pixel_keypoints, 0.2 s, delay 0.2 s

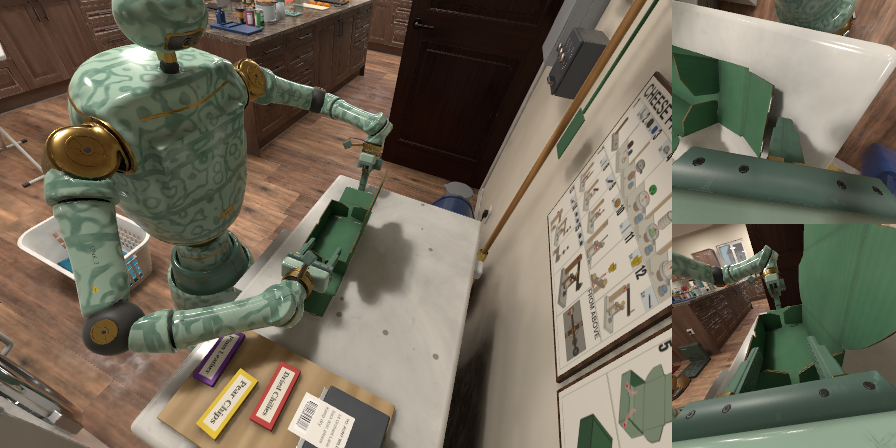R -29 61 780, 39 -51 77, 91 32 -25, 63. L 88 -119 1051, -23 93 28, 28 -21 94, 0. Base. Camera 656, 7 -71 -70

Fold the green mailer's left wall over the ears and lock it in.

R465582507473528506502545506 L535394495524446466523443455 B500500500
